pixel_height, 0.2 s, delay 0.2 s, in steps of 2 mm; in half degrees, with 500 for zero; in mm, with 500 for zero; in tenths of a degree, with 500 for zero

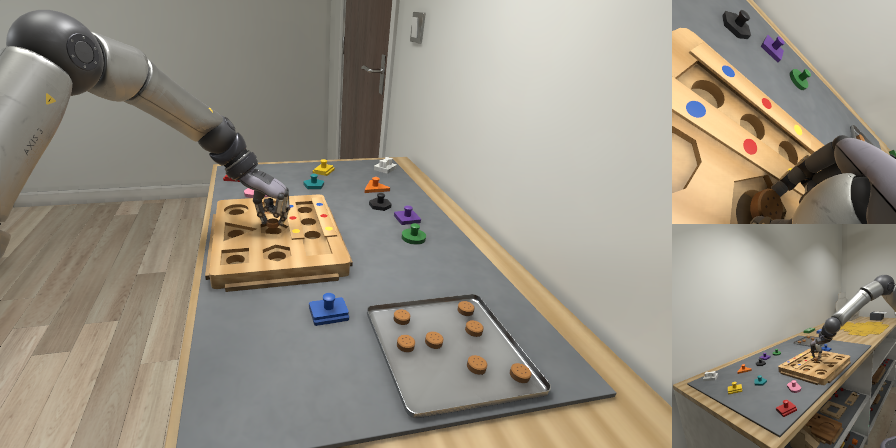R -116 392 722, 0 100 0, 99 0 -12, 12, tips 13 21 104, 12 55 106, 6 38 54, -8 35 49. Base. Camera 1250, 2 48 88, 100 -3 0

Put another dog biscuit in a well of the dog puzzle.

R273224422500500500488t500508498i501491498m500500500r500501499 B500500500
